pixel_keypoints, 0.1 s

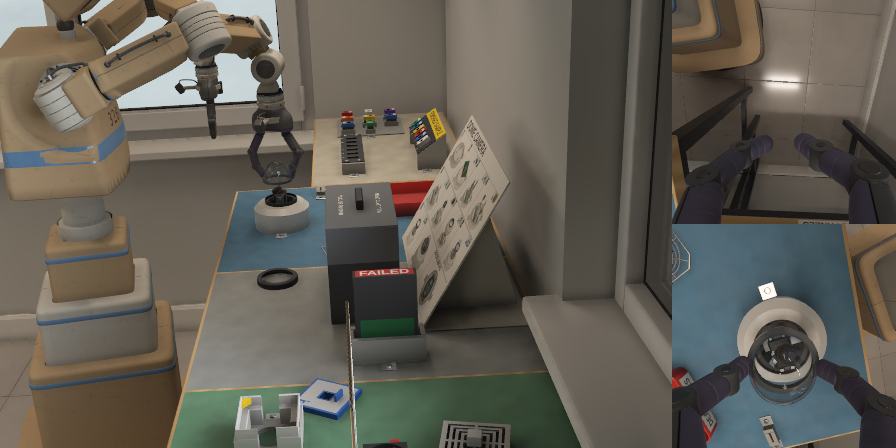R -132 -117 2064, 5 93 36, -94 -7 33, 53, tips 0 -35 146, 0 34 146. L -328 -247 2489, 6 93 37, -11 -36 93, 17, tips 0 17 146, 0 -17 147. Base. Camera 1526, -6 -93 -36

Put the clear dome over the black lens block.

R437341503453420504430419502t500511498i500485497 L373296500377357501377365498t500500500i500500500 B500500500
